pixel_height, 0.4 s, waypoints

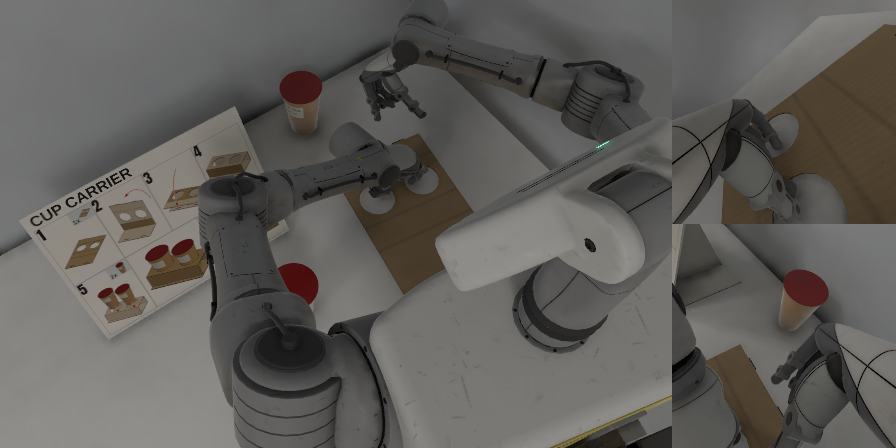R 94 1026 823, 18 92 -36, -80 35 49, 67, tips 6 -31 123, 25 65 138, 5 39 111, -11 37 107. L 130 1159 720, 0 100 1, -90 0 -44, 28, tips 15 -20 122, 17 -81 123, 6 -47 80, -11 -43 71. Base. Camera 1162, -1 88 48, 100 1 0

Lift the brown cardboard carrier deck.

R384112136499500501499t500499499i501503501m500501500r500500501 L398187002499500500492t501493500i501505501m500500500r500500499 B500500500
